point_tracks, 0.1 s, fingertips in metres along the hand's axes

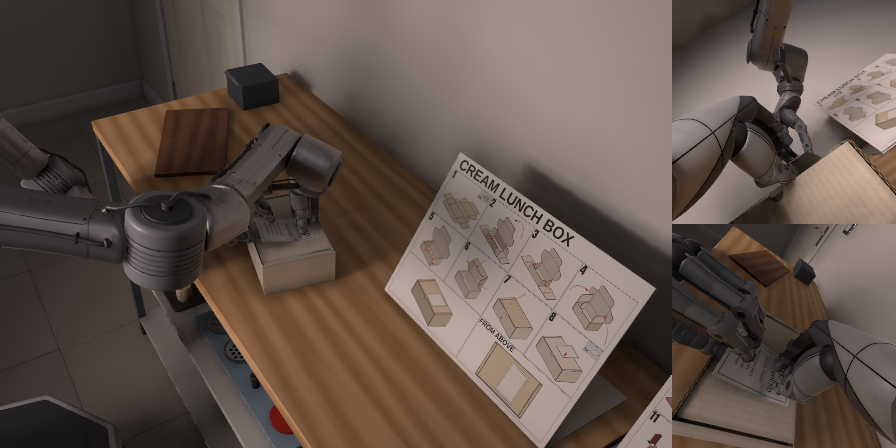R -66 -1 1372, 0 79 61, -15 -60 79, 9, tips 17 38 134, 25 63 135, 6 63 135, -11 64 132. L -139 0 1339, 86 12 50, -40 77 50, 30, tips 14 -24 135, 25 -70 135, 7 -70 135, -12 -71 131. Base. Camera 920, 0 -80 -60
0: (299.4, 171.1, 1.299)
1: (301.9, 227.2, 1.360)
2: (300.3, 218.2, 1.383)
3 thumb: (0.017, 0.038, 0.134)
4 index: (0.025, 0.063, 0.135)
5 middle: (0.006, 0.063, 0.135)
6 ring: (-0.011, 0.064, 0.132)
10: (202.3, 214.9, 1.279)
11: (257.8, 232.9, 1.351)
12: (266.8, 212.8, 1.326)
13 thumb: (0.014, -0.024, 0.135)
14 index: (0.025, -0.070, 0.135)
15 middle: (0.007, -0.070, 0.135)
16 ring: (-0.012, -0.071, 0.131)
base: (0.000, 0.000, 0.000)

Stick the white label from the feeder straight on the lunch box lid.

0: (299.9, 174.9, 1.303)
1: (302.4, 231.2, 1.363)
2: (300.6, 221.3, 1.389)
3 thumb: (0.016, 0.036, 0.135)
4 index: (0.025, 0.064, 0.135)
5 middle: (0.007, 0.066, 0.137)
10: (197.8, 213.5, 1.275)
11: (253.4, 232.0, 1.348)
12: (262.6, 212.0, 1.324)
13 thumb: (0.014, -0.025, 0.135)
15 middle: (0.007, -0.069, 0.135)
16 ring: (-0.012, -0.070, 0.132)
